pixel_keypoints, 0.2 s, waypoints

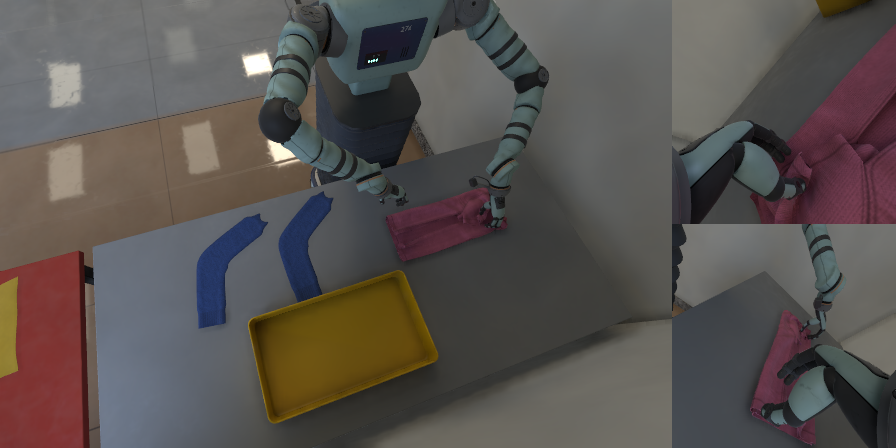R 177 -73 1011, -4 39 92, 100 -3 6, 37, tips 13 15 104, 18 64 105, 3 65 105. L 519 -19 1081, -5 36 93, -31 -89 33, 33, tips 13 -17 105, 18 -62 105, 3 -62 106. Base. Camera 998, 4 -39 -92

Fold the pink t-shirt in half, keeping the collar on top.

R561437500543466500563465500t500500500i500500500m500499500 L667473493643485495652509489t500501500i500500500m500500500 B500500500
